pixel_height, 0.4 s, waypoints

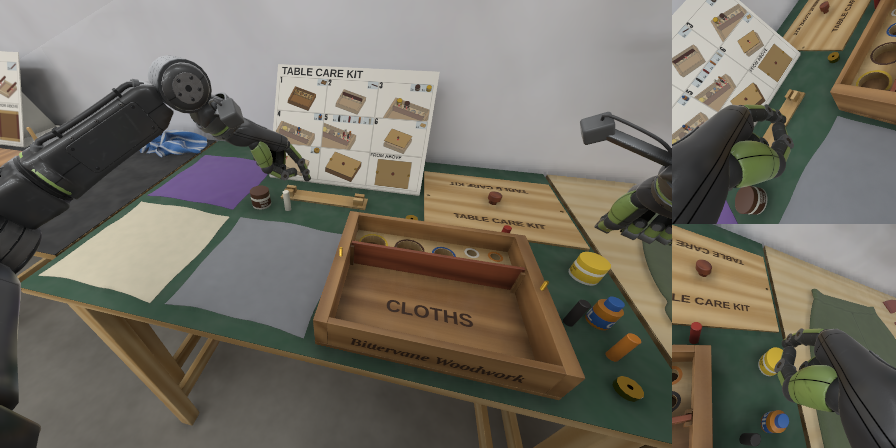R 395 290 308, -6 100 2, 74 3 67, 0, tips 32 78 94, 29 110 122, 5 40 64, -10 38 59, -22 38 54. L -114 289 477, 6 100 -4, -74 1 -67, 0, tips 33 -78 95, 29 -110 121, 6 -40 64, -10 -38 59, -22 -38 54. Base. Camera 414, 0 63 78, 100 0 0

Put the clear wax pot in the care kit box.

R616233112494540493500t500501501i500500500m500500500r500500500l500500500 L253166111505540506500t500500500i501500500m500500500r500500500l500500500 B500500500
